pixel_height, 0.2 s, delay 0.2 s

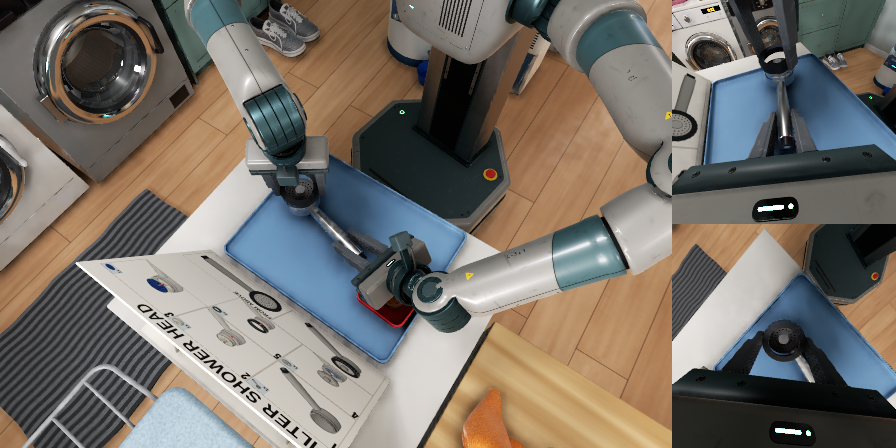R -102 737 429, 1 99 15, 100 -1 0, 75. L -14 780 332, -54 58 61, 75 0 66, 26. Base. Camera 806, -4 90 43, 100 4 0

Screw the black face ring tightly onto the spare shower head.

R298188064500500500490 L346241026500500500474
